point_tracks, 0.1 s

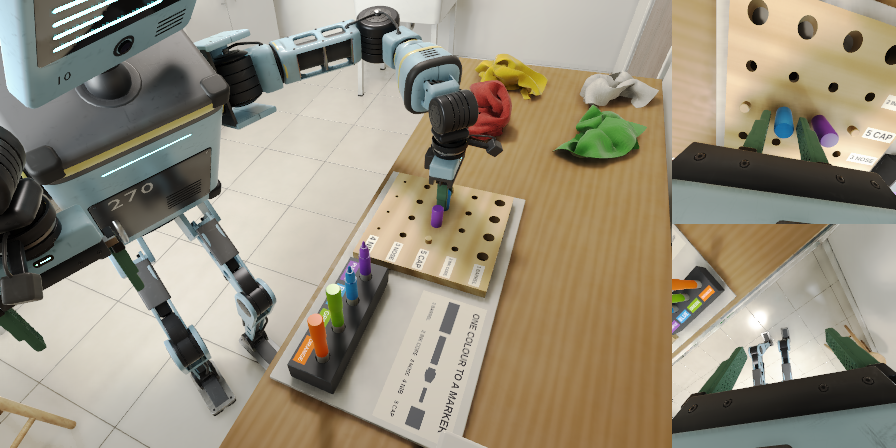R -299 101 524, 9 71 70, -75 51 -42, 110. L 237 -59 950, 10 71 69, -42 66 -62, 37. Base. Camera 702, -9 -71 -70
0: (28.7, 238.7, 0.440)
1: (137.3, 276.9, 0.552)
2: (29.8, 340.9, 0.496)
10: (448.1, 150.4, 0.866)
11: (440.1, 204.4, 0.932)
12: (447.1, 188.0, 0.967)
base: (0.000, 0.000, 0.000)

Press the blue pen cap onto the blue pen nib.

0: (28.9, 238.8, 0.441)
1: (137.5, 276.9, 0.552)
2: (30.0, 340.9, 0.497)
10: (448.1, 150.3, 0.866)
11: (442.3, 199.2, 0.942)
12: (445.1, 192.7, 0.957)
